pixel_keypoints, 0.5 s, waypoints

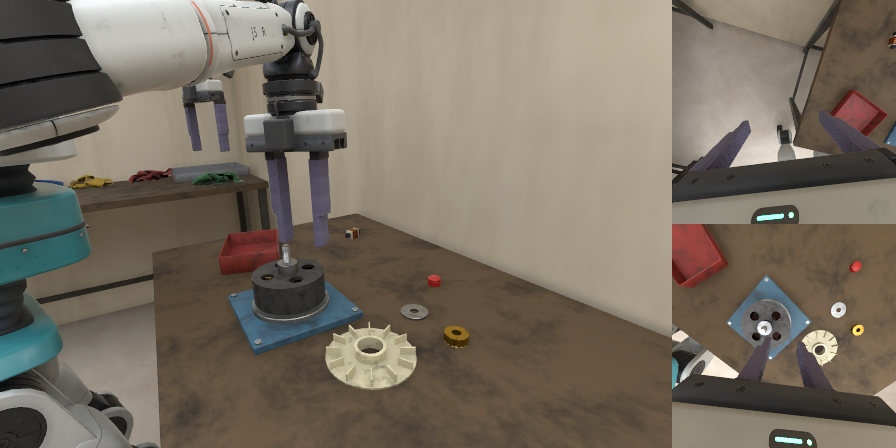R -46 15 488, 5 96 29, 90 8 -43, 48. L -348 -214 947, 5 96 29, 78 15 -61, 128. Base. Camera 292, -5 -96 -29

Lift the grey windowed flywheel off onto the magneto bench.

R442430593432540582468548593 L367315500390384500360383500 B500500500
